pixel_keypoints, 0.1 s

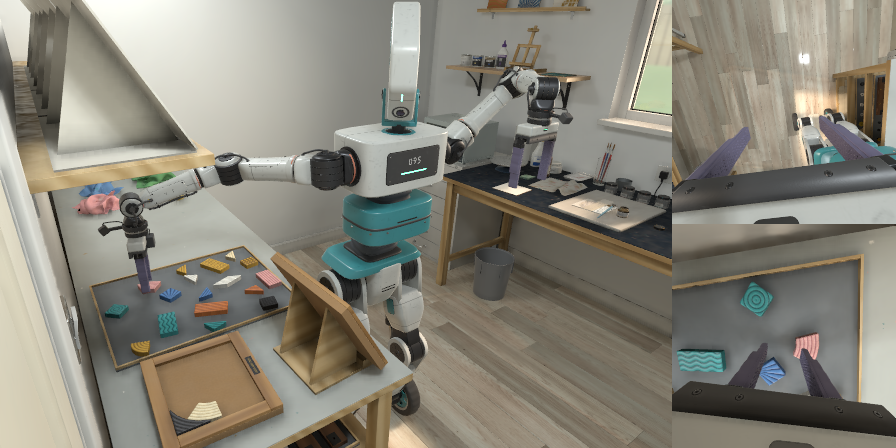R -589 182 1403, 0 92 40, -29 -38 88, 60. L 568 -132 1336, -1 91 41, -83 22 -51, 128. Base. Camera 804, 1 -91 -41

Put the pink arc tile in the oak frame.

R305528521310588522312570521 L697372500 B500500500
